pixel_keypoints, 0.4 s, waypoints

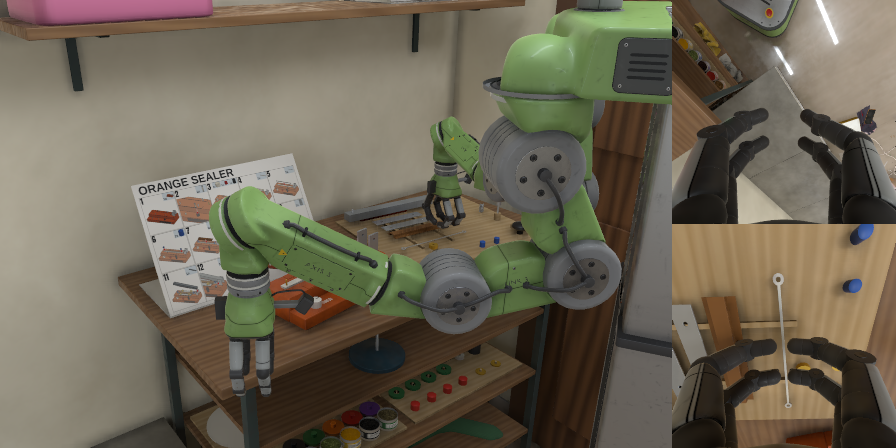R 288 4 1715, 1 92 38, 48 33 -81, 9, tips 18 -14 130, 18 11 130, -18 11 129, -18 -11 129. L -121 229 946, 1 93 38, 2 38 -93, 35, tips 18 25 147, 18 -25 147, -18 -25 147, -18 25 147. Base. Camera 716, -1 -92 -38

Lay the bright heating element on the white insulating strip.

R606460510599517511608525508t500501500i500503501m500503501r500497501 L414621500417745498420709502t500501500i500500500m500500500r500500500 B500500500
